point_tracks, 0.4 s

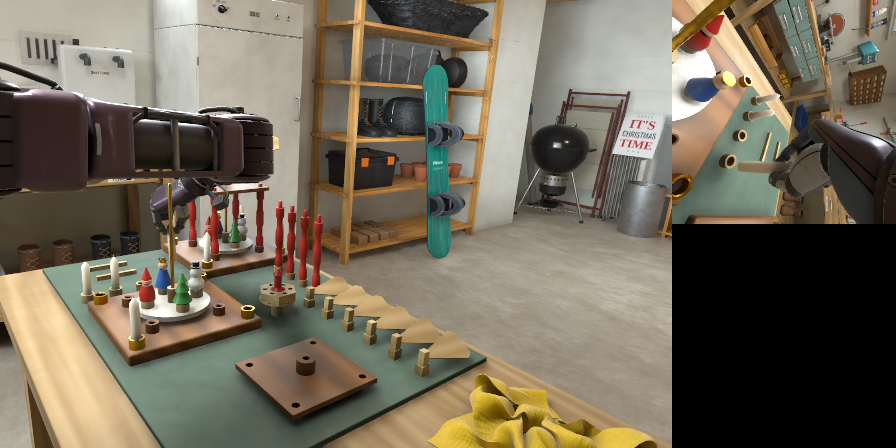R -329 10 993, -20 70 69, -95 3 -30, 3, tips 13 27 104, 14 49 106, 5 37 56, -8 34 51, -17 33 45. Base. Camera 422, 6 -96 -26
0: (166.7, 182.8, 0.910)
1: (174.9, 228.1, 0.996)
2: (162.7, 228.5, 0.989)
3: (0.013, 0.027, 0.104)
4: (0.014, 0.049, 0.106)
5: (0.005, 0.037, 0.056)
6: (-0.008, 0.034, 0.051)
7: (-0.017, 0.033, 0.045)
base: (0.000, 0.000, 0.000)

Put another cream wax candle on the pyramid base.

0: (204.3, 180.5, 0.874)
1: (212.4, 228.2, 0.960)
2: (201.6, 228.2, 0.956)
3: (0.013, 0.035, 0.102)
4: (0.015, 0.039, 0.103)
5: (0.005, 0.037, 0.055)
6: (-0.009, 0.035, 0.049)
7: (-0.017, 0.034, 0.044)
